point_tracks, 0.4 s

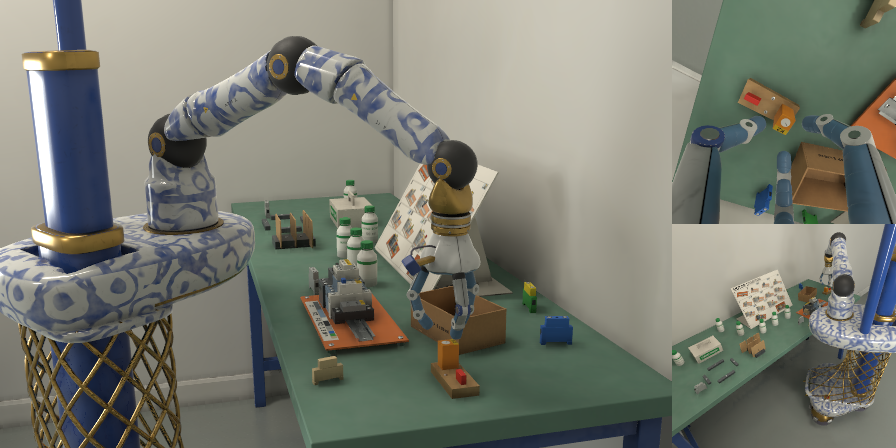R 178 155 1133, 2 97 25, -21 -24 95, 48, tips 0 -32 146, 28 16 147, -28 16 147. Base. Camera 516, -2 -97 -24
0: (449.1, 248.4, 1.104)
1: (455.3, 329.5, 1.101)
2: (439.9, 313.6, 1.166)
3: (0.000, -0.032, 0.146)
4: (0.028, 0.016, 0.147)
5: (-0.028, 0.016, 0.147)
base: (0.000, 0.000, 0.000)

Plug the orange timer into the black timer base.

0: (452.3, 252.0, 1.099)
1: (459.1, 333.5, 1.096)
2: (443.4, 317.4, 1.161)
3: (0.000, -0.032, 0.147)
5: (-0.028, 0.016, 0.146)
